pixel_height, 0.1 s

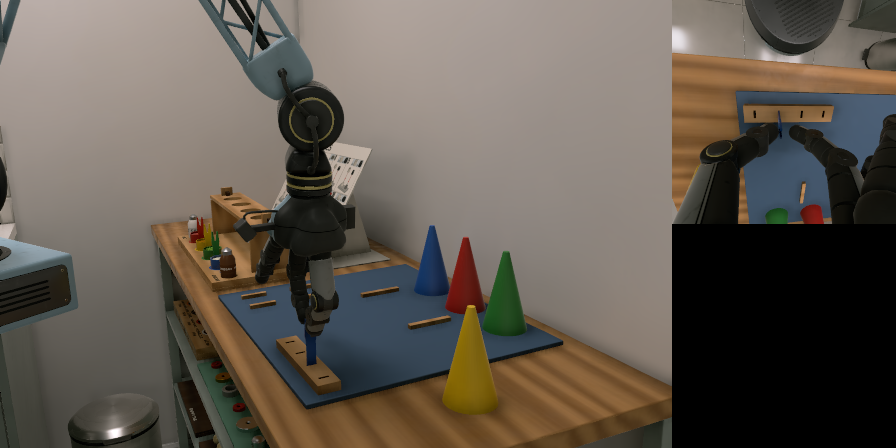R -49 313 825, -5 99 10, -39 -12 91, 14, tips 0 -20 176, 30 124 157, 0 17 178, -30 123 159. Base. Camera 411, -1 22 98, 100 4 0

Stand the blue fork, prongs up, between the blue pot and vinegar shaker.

R309315095500500500500t500501500i500500501m500500500r500502498 B500500500
